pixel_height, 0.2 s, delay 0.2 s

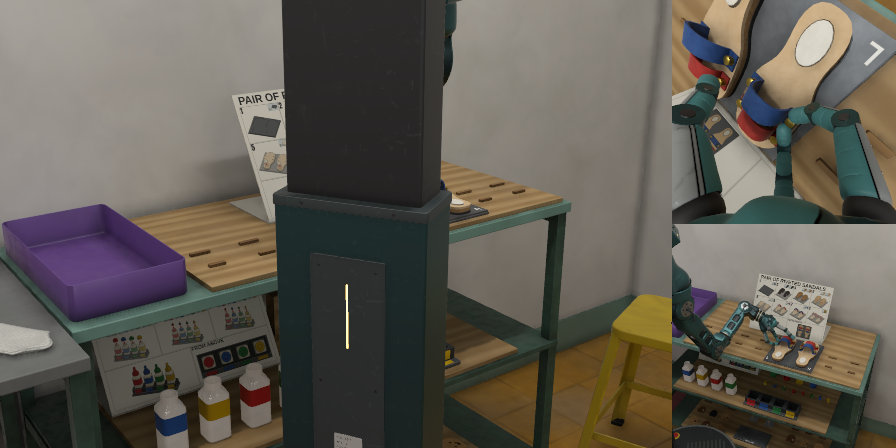R 91 581 1876, 39 86 33, -66 51 -55, 60, tips 0 -86 151, 13 8 145, -12 7 145. Base. Camera 636, 0 32 95, 100 1 0

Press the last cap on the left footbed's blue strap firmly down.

R379198058500500500484t500500500i495497497m505496497 B500500500
